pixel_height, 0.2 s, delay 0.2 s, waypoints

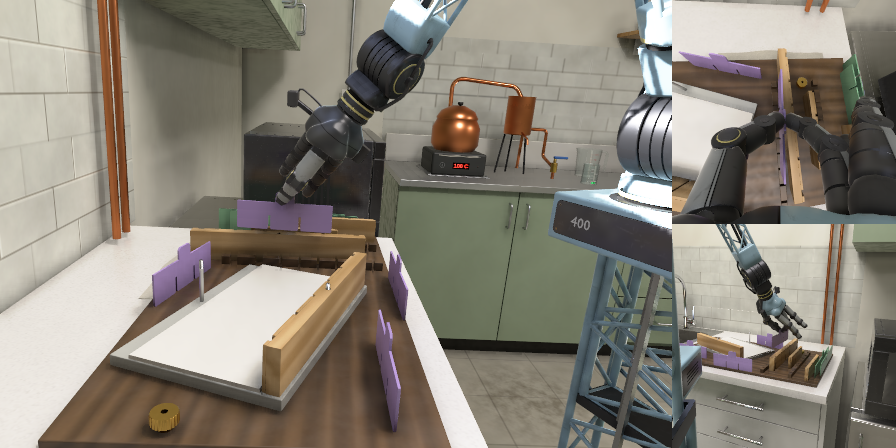R -75 179 854, -58 81 13, 11 -8 99, 0, tips 0 -10 175, 30 102 174, 0 9 178, -30 96 176. Camera 331, 2 26 96, 100 -6 0

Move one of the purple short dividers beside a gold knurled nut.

R259182152500500500500t500521488i500507495m500465479r500501500
